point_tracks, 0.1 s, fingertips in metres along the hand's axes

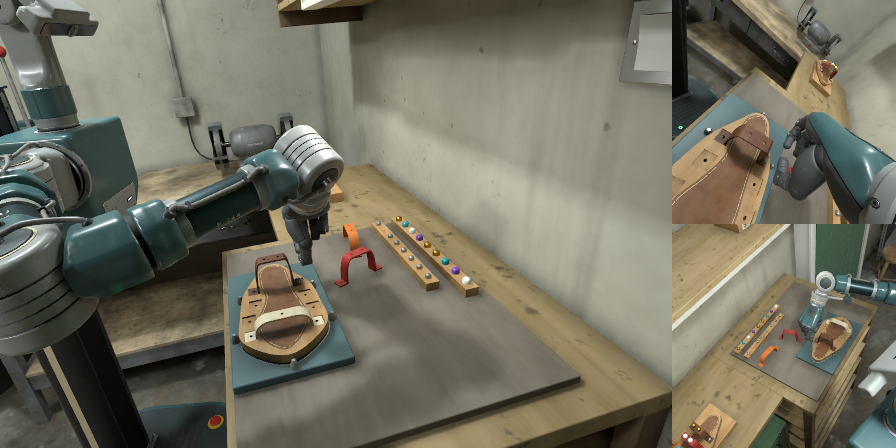R -56 60 688, 10 90 42, -24 -39 89, 5, tips 16 32 106, 18 61 107, 7 43 69, -10 42 61, -22 41 55. Base. Camera 415, -8 -91 -41
0: (291.9, 192.1, 0.638)
1: (303.3, 261.7, 0.677)
2: (300.8, 254.8, 0.700)
3 thumb: (0.016, 0.032, 0.106)
4 index: (0.018, 0.061, 0.107)
5 middle: (0.007, 0.043, 0.069)
6 ring: (-0.010, 0.042, 0.061)
7 little: (-0.022, 0.041, 0.055)
base: (0.000, 0.000, 0.000)

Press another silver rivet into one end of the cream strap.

0: (312.4, 183.3, 0.664)
1: (321.5, 251.0, 0.703)
2: (320.1, 244.4, 0.726)
3 thumb: (0.018, 0.032, 0.106)
5 middle: (0.007, 0.043, 0.073)
6 ring: (-0.010, 0.039, 0.064)
7 little: (-0.021, 0.039, 0.058)
base: (0.000, 0.000, 0.001)
